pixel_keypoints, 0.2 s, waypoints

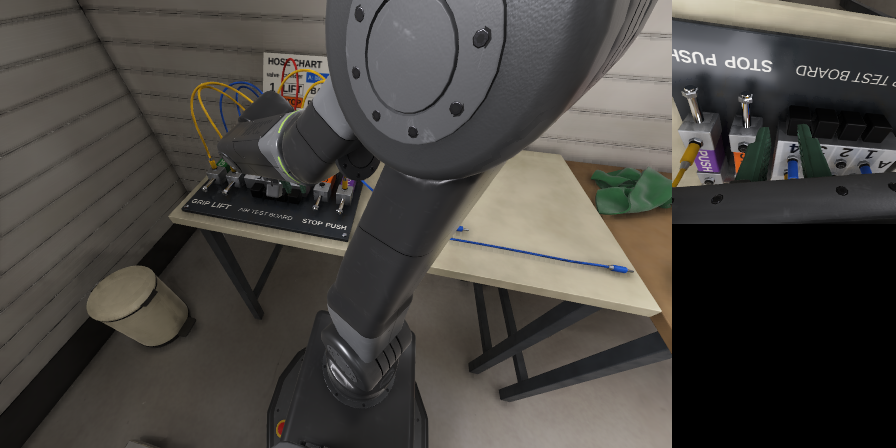R -101 -91 631, 4 36 93, -100 1 4, 26. Base. Head 13 48. Camera 506, 0 -67 -74

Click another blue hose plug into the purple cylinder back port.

R457402485475452479456455475 B500500500
